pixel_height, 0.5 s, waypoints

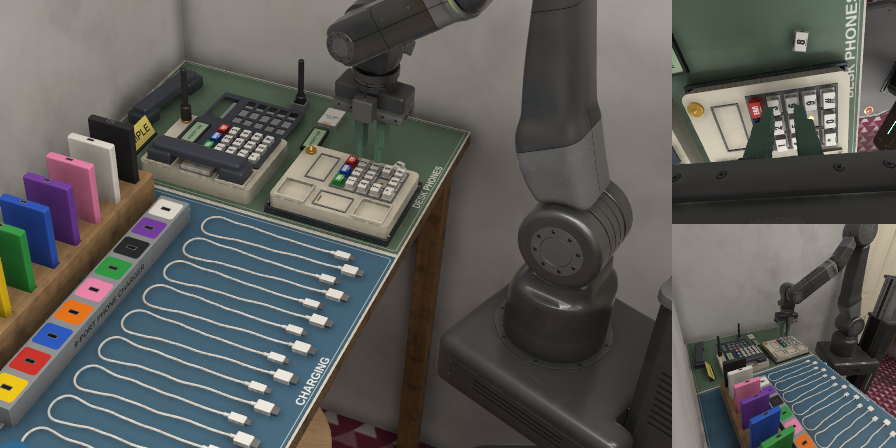R 84 944 1356, 0 100 0, 90 0 -44, 19. Base. Camera 1013, 2 63 78, 100 -3 0

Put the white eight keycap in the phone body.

R398149040500520500504 B500500500
